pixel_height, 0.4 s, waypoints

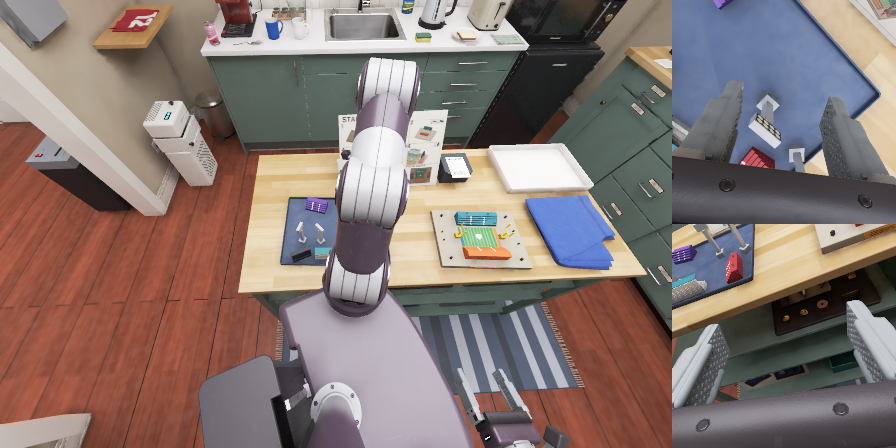R 329 661 -9, -7 39 92, 98 19 -1, 94. L 76 693 539, -13 97 20, 84 0 54, 62. Base. Head 67 60. Camera 854, 0 86 51, 100 0 0

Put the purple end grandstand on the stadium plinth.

R479375193500500500500 L328184162495446496497 B500500500 E499500
